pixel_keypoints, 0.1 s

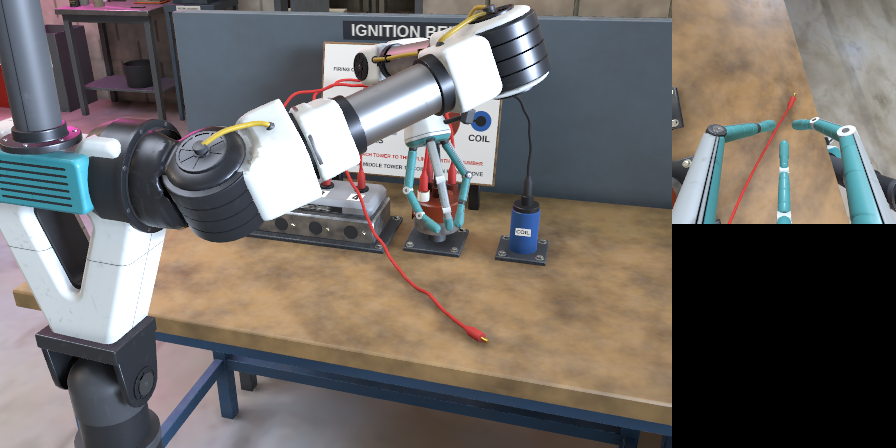R 193 -1 1217, 22 98 -3, -88 18 -43, 29, tips 0 -21 199, 18 10 199, -18 11 199. Base. Camera 699, -4 -90 -43

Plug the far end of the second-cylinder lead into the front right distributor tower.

R598435494631529486608537477t500501500i500500500m500500500 B500500500
